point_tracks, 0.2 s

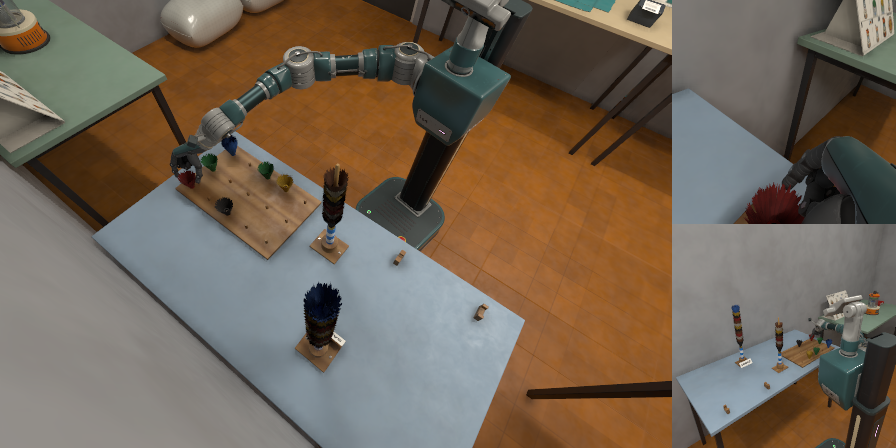R -486 -155 1027, -19 81 55, -96 -28 8, 38, tips 15 10 124, 15 83 126, 6 43 74, -10 41 65, -22 39 60. Base. Camera 898, 6 -49 -87
0: (183.3, 140.3, 0.961)
1: (194.4, 177.9, 1.025)
2: (178.0, 173.2, 1.029)
3: (0.015, 0.010, 0.124)
4: (0.015, 0.083, 0.126)
5: (0.006, 0.043, 0.074)
6: (-0.010, 0.041, 0.065)
7: (-0.022, 0.039, 0.060)
base: (0.000, 0.000, 0.000)

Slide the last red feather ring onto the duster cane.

0: (183.2, 140.3, 0.961)
1: (193.7, 177.7, 1.025)
2: (178.7, 173.4, 1.029)
3: (0.015, 0.014, 0.124)
4: (0.015, 0.081, 0.126)
5: (0.006, 0.043, 0.075)
6: (-0.010, 0.040, 0.066)
7: (-0.021, 0.039, 0.060)
